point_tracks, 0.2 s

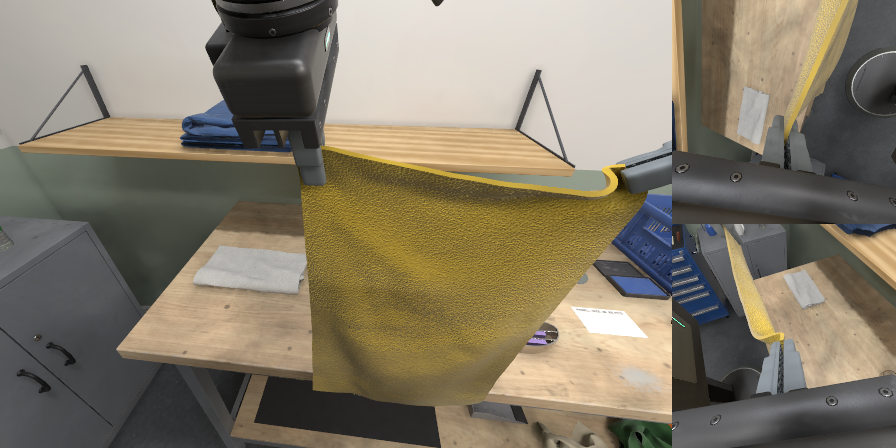R 248 -41 221, -71 30 64, 35 -64 69, 3. L -20 -52 252, 9 53 84, -11 84 -53, 3. Base. Head 6 34. Camera 732, 0 -82 -57
0: (964.9, 76.3, 0.144)
1: (647.3, 179.3, 0.213)
2: (635.6, 165.0, 0.229)
10: (280.1, 12.9, 0.151)
11: (311.5, 176.1, 0.246)
12: (315.2, 157.7, 0.258)
base: (0.000, 0.000, 0.000)
head: (0.098, 0.602)

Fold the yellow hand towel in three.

0: (939.9, 96.6, 0.150)
1: (638.9, 190.1, 0.220)
2: (628.7, 176.6, 0.234)
10: (280.5, 32.8, 0.156)
11: (311.4, 184.0, 0.252)
12: (314.6, 167.8, 0.262)
